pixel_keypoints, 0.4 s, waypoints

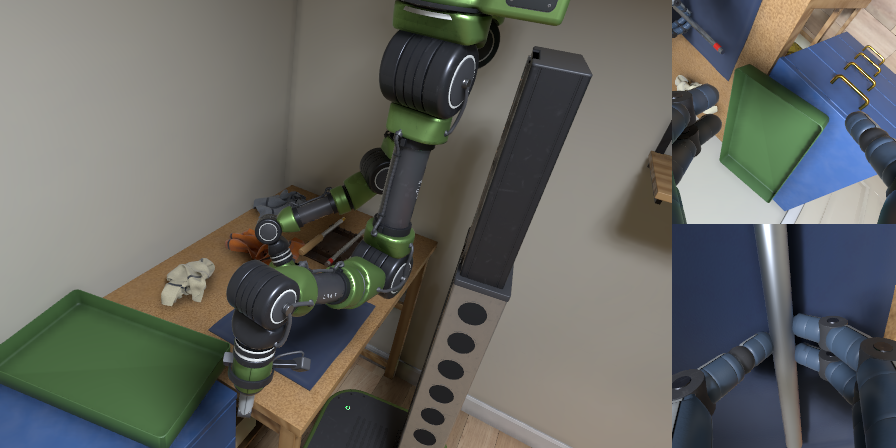R -172 223 1330, -22 80 56, -84 -44 30, 11, tips 0 -15 145, 12 13 146, -12 13 146. L -144 257 765, -18 45 87, -9 88 -47, 89, tips 0 53 146, 12 -53 147, -12 -53 147. Base. Camera 939, 13 -84 -52

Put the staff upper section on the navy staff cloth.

R446568503444615504438611501t500510496i500491497m500491497 L416704500409777498421673501t500500500i500500500m500500500 B500500500
